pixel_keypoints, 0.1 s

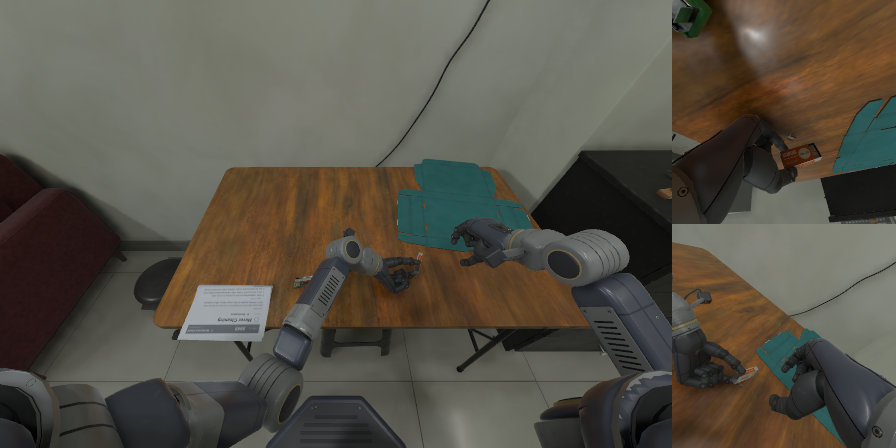R 291 63 573, -11 54 84, -15 -84 52, 23, tips 15 21 125, 15 74 126, 6 43 74, -10 40 66, -21 39 60. L 220 125 686, 98 -12 16, -1 -82 -58, 13, tips 16 -27 124, 15 -65 125, 7 -45 62, -11 -43 56, -22 -42 51. Base. Head 0 48. Camera 640, 0 -67 -74

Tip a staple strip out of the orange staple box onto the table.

R655498500627553497617525503t500500500i500500500m500500500r500500500l500499500 L536574500577561506575569494t501486496i502514496m500500500r500500500l500500500 B500500500 E499500
